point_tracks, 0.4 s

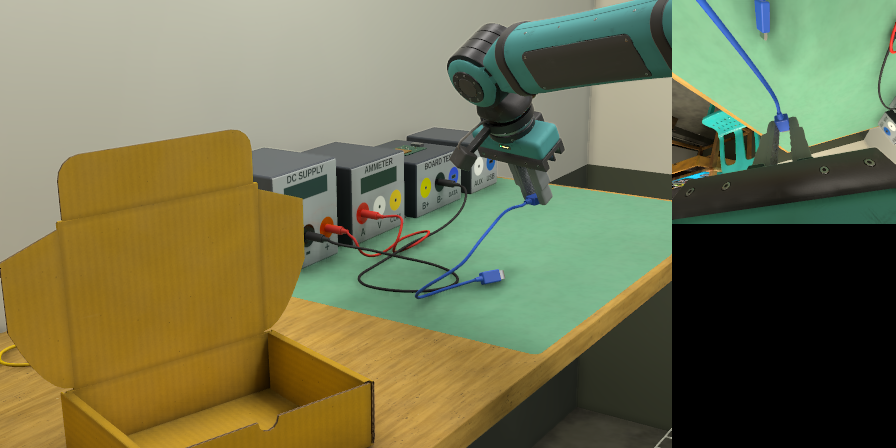R 279 -44 1461, 38 70 61, -68 -23 69, 16. Base. Camera 1340, -2 -96 -28
0: (511.2, 126.4, 1.389)
1: (546.0, 194.1, 1.449)
2: (525.2, 188.8, 1.474)
base: (0.000, 0.000, 0.000)

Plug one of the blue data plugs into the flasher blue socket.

0: (575.3, 93.3, 1.469)
1: (584.2, 155.4, 1.552)
2: (564.6, 154.7, 1.560)
